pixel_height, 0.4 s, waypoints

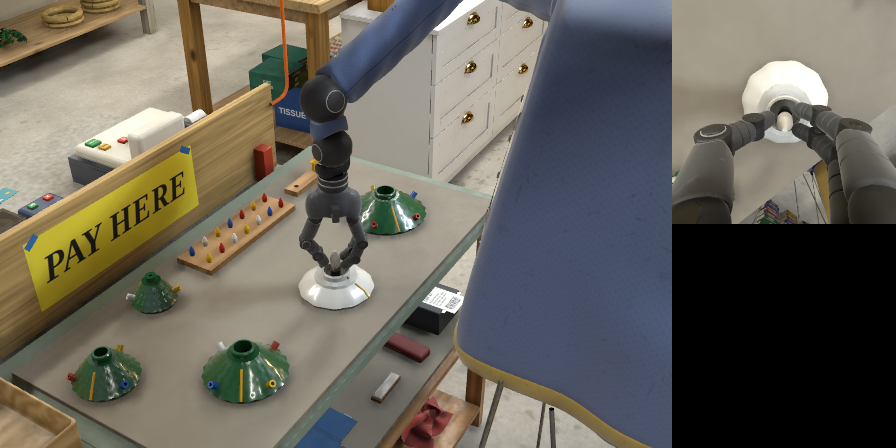R -35 980 1392, -2 100 4, 99 1 10, 23, tips 0 -23 176, 15 22 178, -15 22 178. Base. Camera 1070, -2 54 84, 100 3 0

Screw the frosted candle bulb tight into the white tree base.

R334257091502408496501t500500500i500500500m500501500 B500500500
